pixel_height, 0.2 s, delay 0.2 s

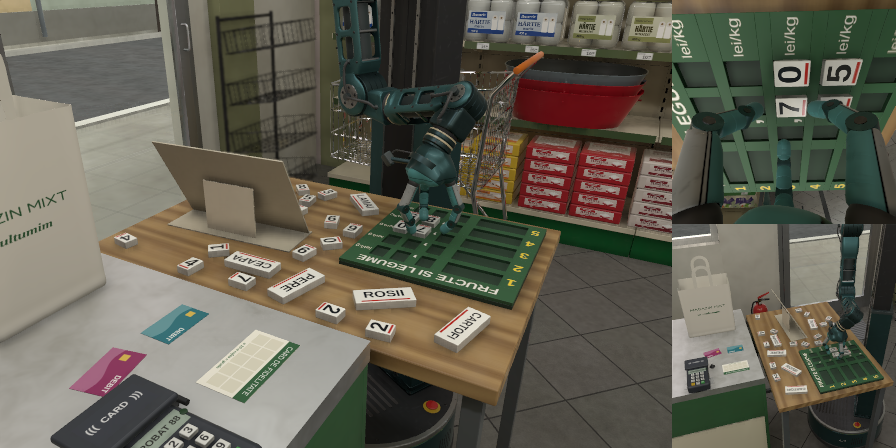R 184 455 992, 1 100 1, 87 -1 50, 58, tips 0 -37 153, 35 20 153, -31 18 152. Base. Camera 500, 0 42 91, 100 0 0

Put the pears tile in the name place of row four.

R406227052498533500498t500500499i497498500m500500500 B500500500
